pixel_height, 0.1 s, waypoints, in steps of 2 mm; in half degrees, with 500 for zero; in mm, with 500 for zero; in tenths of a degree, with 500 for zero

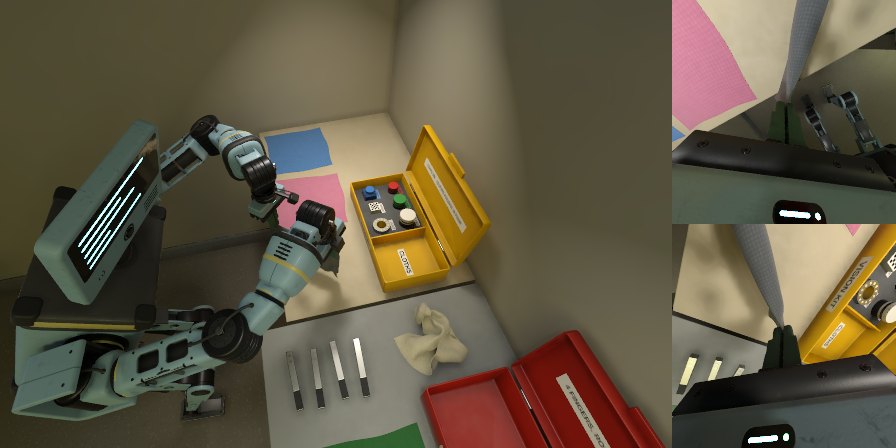R -28 838 535, 17 97 16, 52 -23 82, 2. L -211 839 646, 2 100 -1, -50 0 -87, 2. Base. Camera 1793, -2 80 60, 100 3 0

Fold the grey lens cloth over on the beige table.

R334248478505486494498 L270224478500485499498
